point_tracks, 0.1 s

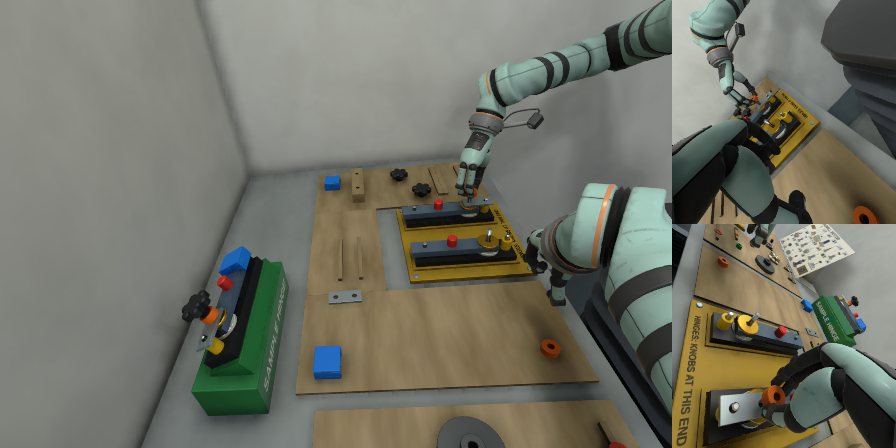R 280 -72 742, 12 79 60, -71 49 -51, 17, tips 13 24 104, 20 54 105, 5 54 105. L 289 82 504, 12 79 60, -2 61 -79, 30, tips 13 -10 91, 13 -69 91, 5 -36 62. Base. Camera 501, -11 -79 -60
0: (477.2, 133.5, 0.670)
1: (475.0, 184.2, 0.751)
2: (465.8, 192.1, 0.732)
3: (0.013, 0.024, 0.104)
4: (0.020, 0.054, 0.105)
5: (0.005, 0.054, 0.105)
10: (562.4, 212.7, 0.432)
11: (548.1, 294.9, 0.485)
12: (532.9, 268.7, 0.524)
13: (0.013, -0.010, 0.091)
14: (0.013, -0.069, 0.091)
15: (0.005, -0.036, 0.062)
base: (0.000, 0.000, 0.000)

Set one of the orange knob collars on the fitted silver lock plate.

0: (477.0, 133.8, 0.670)
1: (473.0, 186.0, 0.748)
2: (467.5, 190.7, 0.737)
3: (0.015, 0.037, 0.101)
4: (0.019, 0.047, 0.103)
5: (0.005, 0.047, 0.103)
10: (562.3, 212.7, 0.432)
11: (548.0, 294.9, 0.485)
12: (532.8, 268.7, 0.524)
13: (0.012, -0.010, 0.091)
